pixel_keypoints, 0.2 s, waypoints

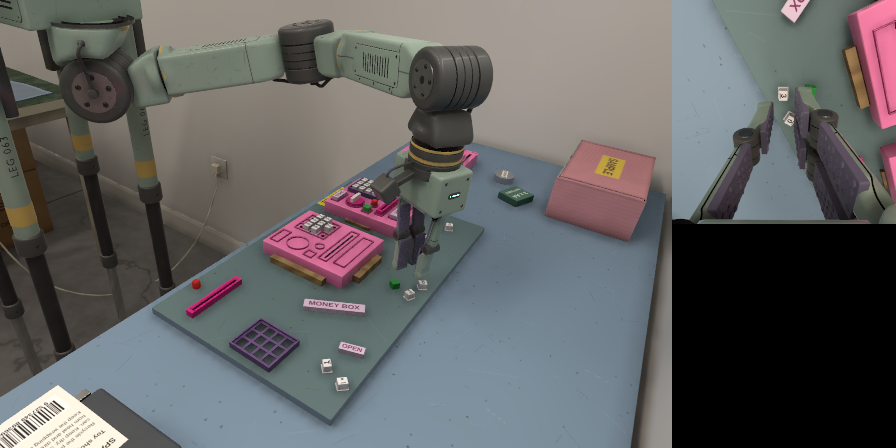R 109 49 650, -6 85 52, -52 -48 71, 18. Base. Camera 451, 6 -85 -52

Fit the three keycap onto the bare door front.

R591448511586574510568551509 B500500500
